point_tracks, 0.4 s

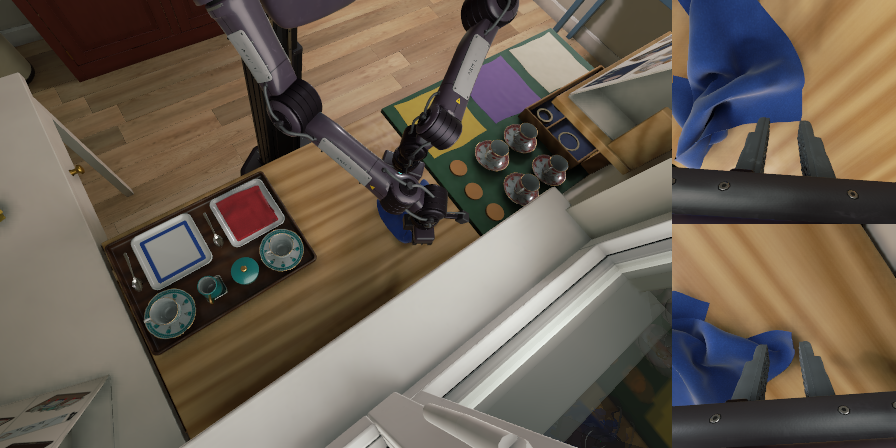R 222 28 896, 6 35 93, -2 94 -35, 28. L 163 -118 945, -11 35 93, -94 -33 1, 26. Base. Camera 886, 12 -35 -93
0: (422.5, 217.2, 0.784)
1: (413.8, 225.0, 0.905)
2: (415.0, 241.2, 0.888)
10: (402.8, 161.7, 0.833)
11: (382.9, 180.6, 0.945)
12: (397.7, 185.8, 0.945)
base: (0.000, 0.000, 0.000)

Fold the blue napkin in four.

0: (420.4, 219.4, 0.797)
1: (412.1, 226.9, 0.918)
2: (413.2, 242.9, 0.901)
10: (400.7, 164.9, 0.848)
11: (381.3, 183.1, 0.960)
12: (395.9, 188.2, 0.959)
